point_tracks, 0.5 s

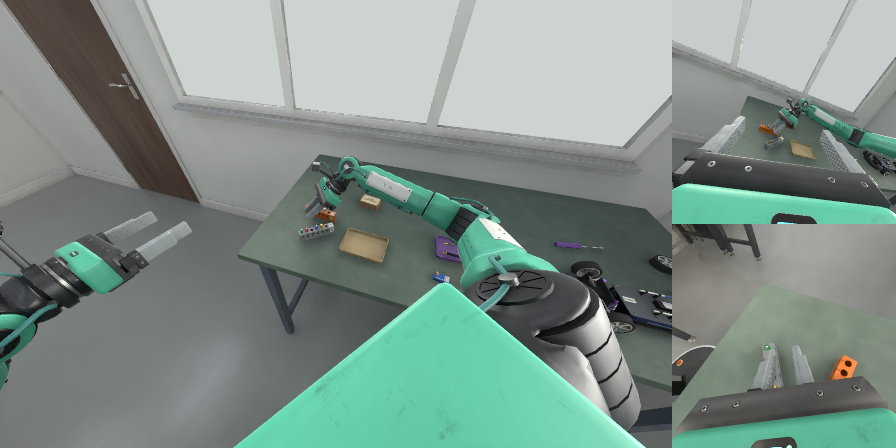R -93 -39 776, -68 64 35, -27 -68 69, 24. L -301 1 390, 49 -56 67, 86 16 -48, 110. Camera 1404, 0 -71 -70
0: (331.6, 187.6, 0.734)
1: (309.3, 215.8, 0.761)
2: (306.9, 207.6, 0.791)
10: (75.1, 272.2, 0.310)
11: (181.9, 230.3, 0.359)
12: (145.4, 217.9, 0.422)

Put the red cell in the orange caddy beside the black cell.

0: (329.0, 197.0, 0.723)
1: (307.2, 226.4, 0.745)
2: (303.8, 217.8, 0.775)
10: (75.0, 272.3, 0.310)
11: (181.9, 230.3, 0.359)
12: (145.4, 217.9, 0.422)
